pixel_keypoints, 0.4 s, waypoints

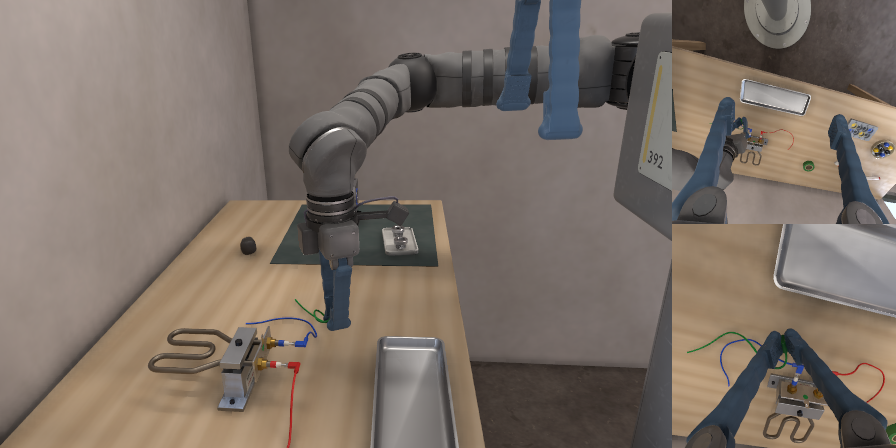R 1 137 753, 5 92 38, 28 35 -89, 3. L 192 -109 500, 5 92 38, -3 38 -92, 124. Camera 1322, -5 -93 -38

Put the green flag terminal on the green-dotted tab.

R488500480491610479489620483
